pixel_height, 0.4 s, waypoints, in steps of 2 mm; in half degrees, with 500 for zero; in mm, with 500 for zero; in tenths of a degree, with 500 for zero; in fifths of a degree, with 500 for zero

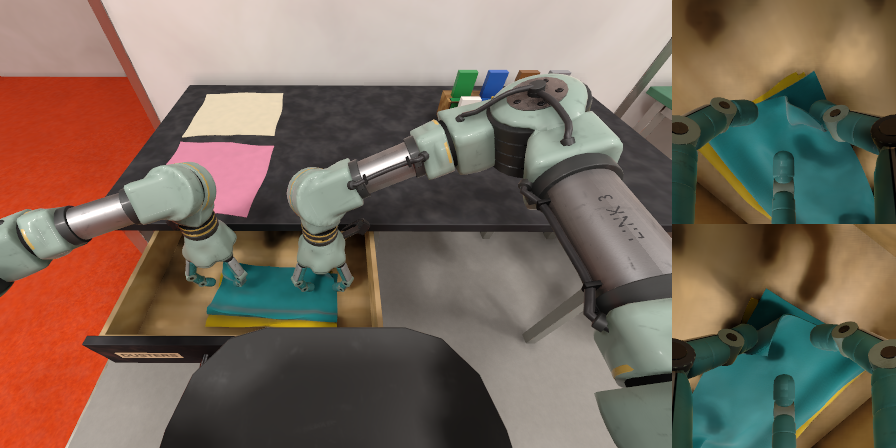R -25 532 313, 0 100 0, 0 0 -100, 45, tips 0 -30 146, 26 15 146, -26 15 147. L -232 533 324, 0 100 0, 0 0 100, 45, tips 0 30 147, 26 -15 147, -26 -16 146. Base. Head 0 49. Camera 1260, 0 75 66, 100 0 0

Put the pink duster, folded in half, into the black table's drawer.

R320246425t500500500i500500500m499500500 L204240424500500500501t500501500i500500500m500500500 B500500500
